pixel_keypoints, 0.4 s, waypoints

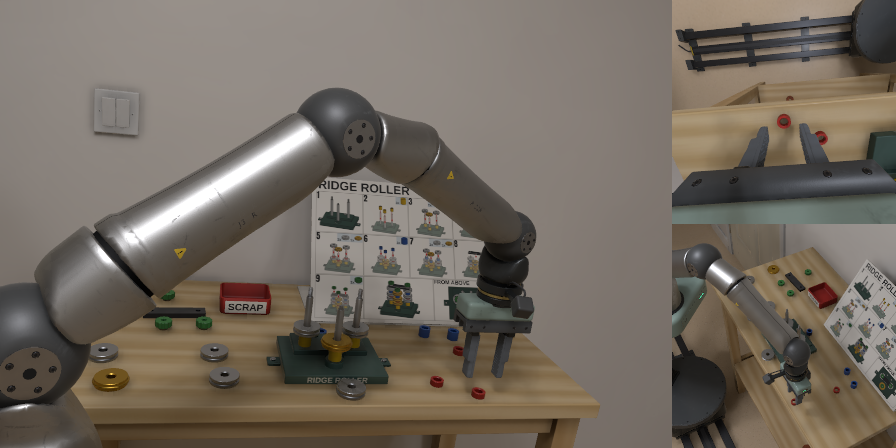R 237 232 934, -11 96 25, -97 -6 -22, 40. Base. Camera 1319, 12 -96 -25

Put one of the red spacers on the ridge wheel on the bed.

R655642510658744509624743509 B500500500
